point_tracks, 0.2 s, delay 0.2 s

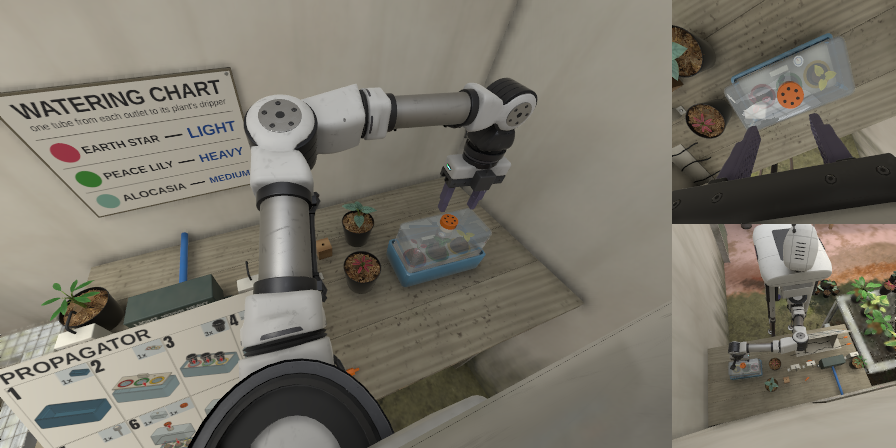R 277 -45 585, 1 66 75, 99 -9 7, 60. Base. Camera 1464, 0 -67 -74
0: (478.2, 158.3, 0.495)
1: (439.7, 204.7, 0.582)
2: (473.3, 201.7, 0.588)
base: (0.000, 0.000, 0.000)

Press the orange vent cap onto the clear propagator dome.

0: (478.2, 155.7, 0.457)
1: (432.3, 206.3, 0.542)
2: (477.3, 202.4, 0.550)
